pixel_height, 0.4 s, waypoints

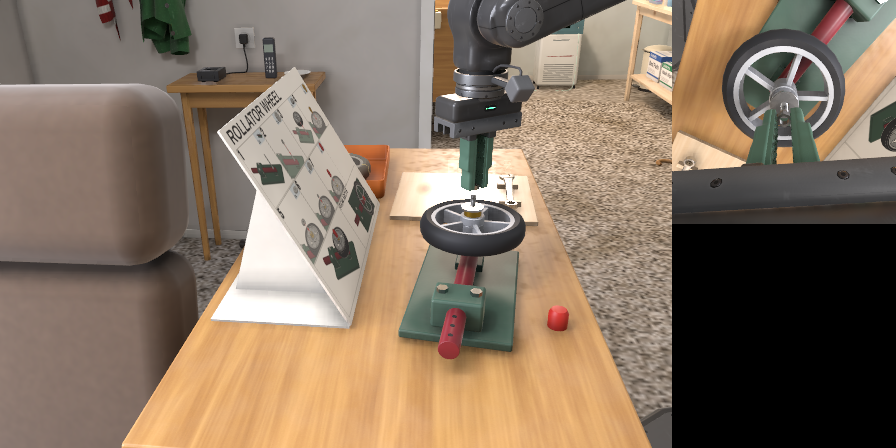R 184 305 826, 0 100 0, -90 0 -43, 12. Camera 457, -1 41 91, 100 4 0

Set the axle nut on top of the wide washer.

R473184144500500500488
